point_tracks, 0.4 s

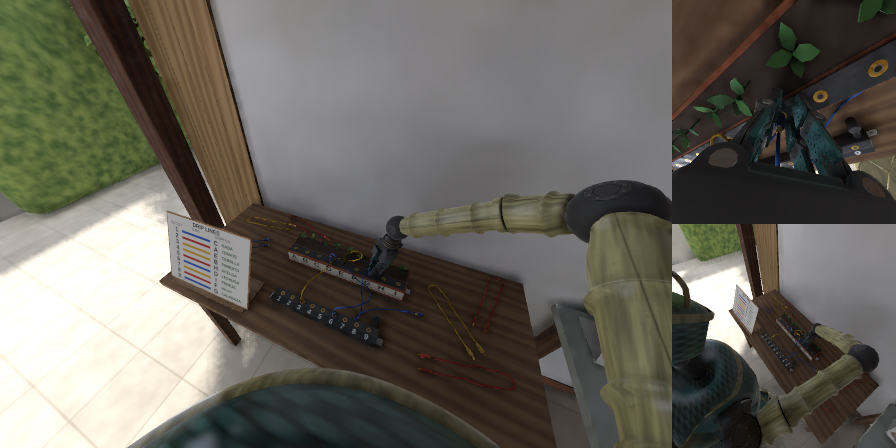R 164 188 930, -24 76 61, 25 65 -72, 17. Base. Head 23 42. Camera 863, 0 -75 -67
0: (385.4, 248.4, 0.857)
1: (372.9, 264.9, 0.943)
2: (376.2, 271.9, 0.917)
base: (0.000, 0.000, 0.000)
head: (0.399, 0.727)

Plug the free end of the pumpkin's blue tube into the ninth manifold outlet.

0: (386.2, 247.5, 0.855)
1: (373.1, 263.5, 0.943)
2: (377.1, 272.0, 0.911)
